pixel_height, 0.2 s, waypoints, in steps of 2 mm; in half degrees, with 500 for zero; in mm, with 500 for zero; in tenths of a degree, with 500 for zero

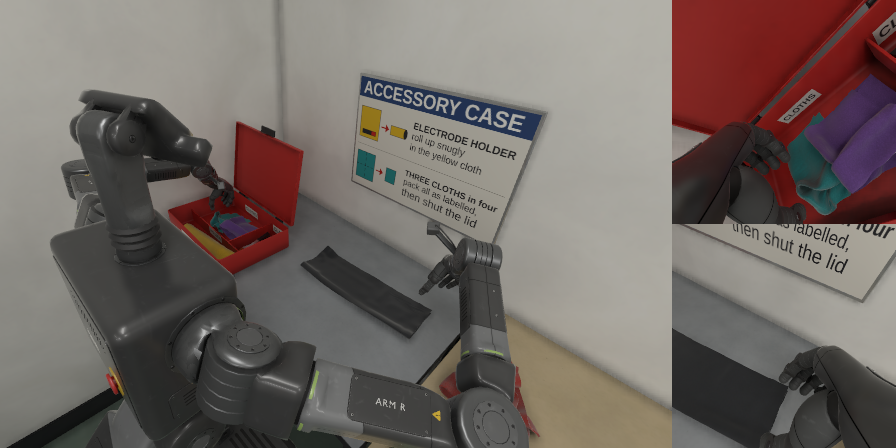R 269 575 612, -40 91 13, 58 14 80, 59, tips 15 10 124, 21 84 126, 4 84 125, -13 84 122, -28 87 110. L -414 656 1087, -30 95 5, -59 -14 -80, 48, tips 15 -15 124, 21 -78 125, 4 -78 125, -13 -79 122, -28 -82 110. Base. Camera 1559, 3 55 83, 100 -5 0

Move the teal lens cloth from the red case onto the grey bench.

R428283492500500500501t500500500i500500500m500500500r500500500l500499500 L219206449500500500501t500500500i500500500m500500500r500500500 B500500500
